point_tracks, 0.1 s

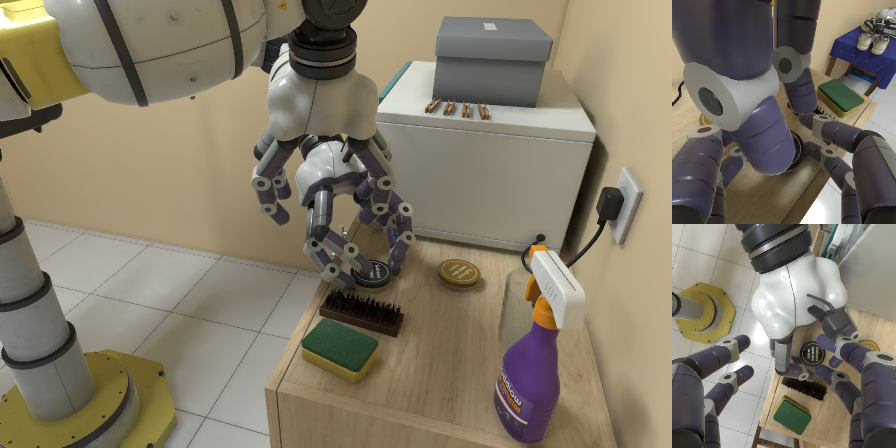R -19 -39 748, -1 69 73, 100 -1 2, 110, tips 29 -68 234, 29 67 234, -29 68 234, -29 -68 234. L 68 70 784, 38 87 -32, -88 23 -41, 40, tips 29 36 232, 29 -30 230, -29 -47 234, -29 47 234. Camera 501, 1 -86 -51
0: (322.6, 139.3, 0.660)
1: (283.7, 199.5, 0.746)
2: (362.8, 199.0, 0.749)
3: (0.029, -0.068, 0.234)
4: (0.029, 0.067, 0.234)
5: (-0.029, 0.068, 0.234)
6: (-0.029, -0.068, 0.234)
10: (347.6, 204.0, 0.822)
11: (359.5, 268.5, 0.772)
12: (389.0, 259.1, 0.797)
13: (0.029, 0.036, 0.232)
14: (0.029, -0.030, 0.230)
15: (-0.029, -0.047, 0.234)
16: (-0.029, 0.047, 0.234)

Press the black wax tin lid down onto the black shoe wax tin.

0: (322.7, 139.3, 0.661)
1: (283.8, 199.5, 0.746)
2: (362.8, 199.0, 0.749)
10: (347.6, 204.0, 0.822)
11: (359.9, 268.3, 0.772)
12: (388.6, 259.2, 0.796)
13: (0.029, 0.035, 0.232)
14: (0.029, -0.029, 0.230)
15: (-0.029, -0.029, 0.230)
16: (-0.029, 0.029, 0.230)
